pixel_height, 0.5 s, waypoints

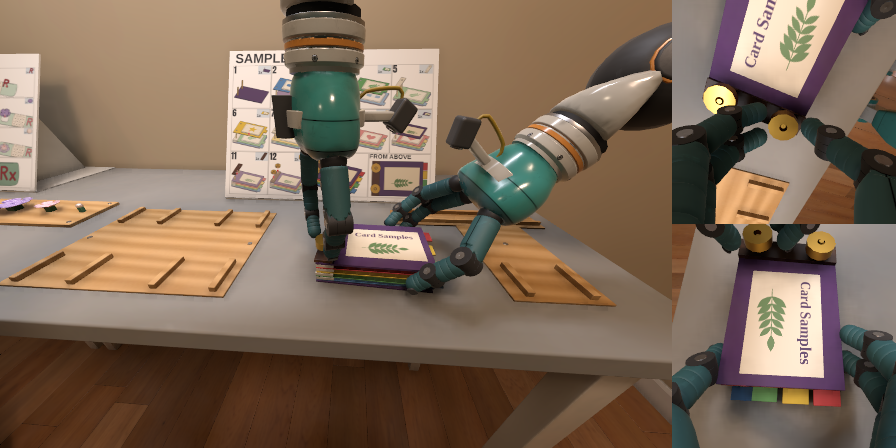R 88 163 225, -67 73 7, 3 -7 100, 87, tips 0 -53 146, 12 52 146, -12 50 147. L -9 133 209, -1 100 0, 23 0 -97, 27, tips 0 22 145, 12 -22 147, -12 -21 147. Base. Head -3 30. Camera 188, 0 50 87, 100 0 0

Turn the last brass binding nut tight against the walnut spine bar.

R407247025500500500485t500505500i500495500m500496500 L327234054501378500499t500500500i500501500m500501500 B500500500
